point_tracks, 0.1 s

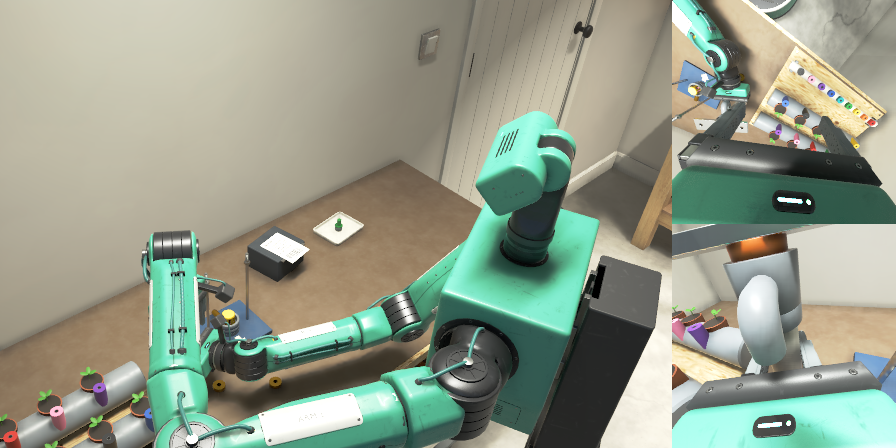R -381 279 1641, -94 -9 34, 33 -57 76, 38. L -284 211 1324, -7 79 61, -41 54 -74, 110. Base. Camera 1346, 7 -79 -61
0: (214.1, 353.2, 1.601)
1: (161.2, 354.4, 1.619)
2: (174.0, 336.5, 1.663)
10: (176.0, 290.1, 1.251)
11: (159.5, 361.8, 1.276)
12: (199.7, 315.5, 1.372)
base: (0.000, 0.000, 0.000)

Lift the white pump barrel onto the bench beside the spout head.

0: (213.9, 354.6, 1.604)
1: (165.4, 349.8, 1.637)
2: (169.9, 343.6, 1.653)
10: (176.6, 290.2, 1.250)
11: (160.0, 362.0, 1.275)
12: (200.2, 315.6, 1.371)
